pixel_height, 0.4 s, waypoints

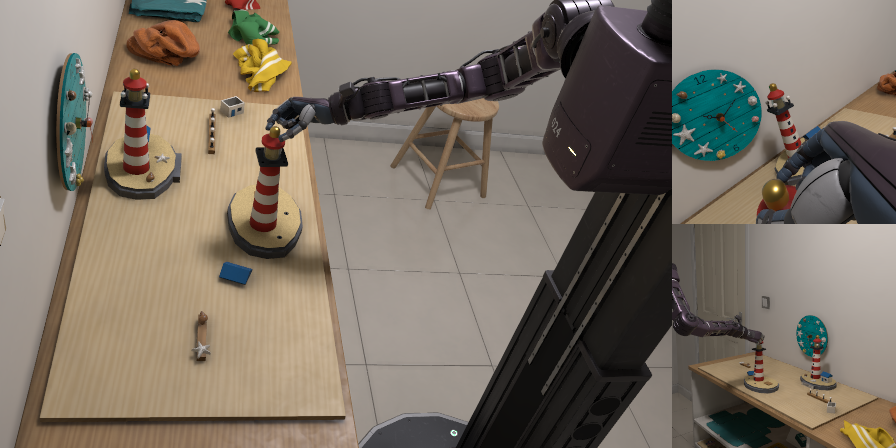R 13 756 1152, -63 53 -57, -67 0 74, 16, tips 13 19 105, 13 59 105, 5 37 63, -8 34 56, -18 33 50. Base. Camera 1032, 11 64 76, 99 -17 0

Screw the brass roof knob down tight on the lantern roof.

R276130276500500500484t501516497i501486497m500500498r500500498l500500499 B500500500
